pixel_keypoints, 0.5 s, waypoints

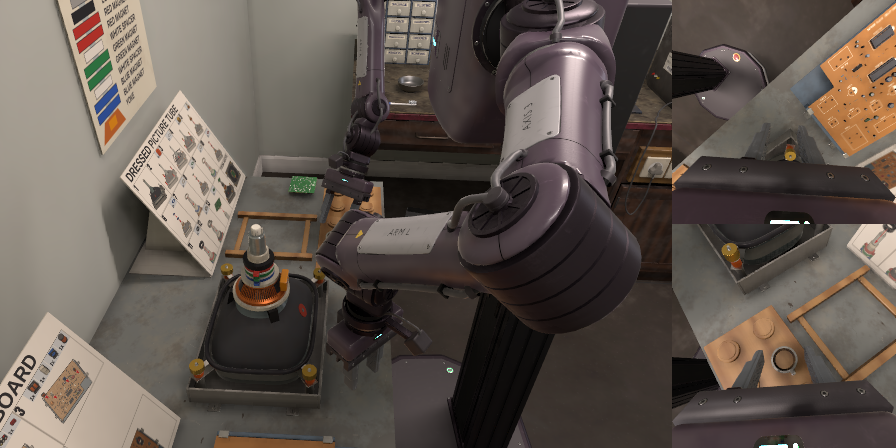R -2 -2 1252, -31 94 15, -84 -35 41, 57. L 40 229 805, -2 79 62, -74 41 -54, 38. Base. Camera 834, 2 -79 -61

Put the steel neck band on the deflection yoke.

R514445515512523515485505515 L529641500 B500500500
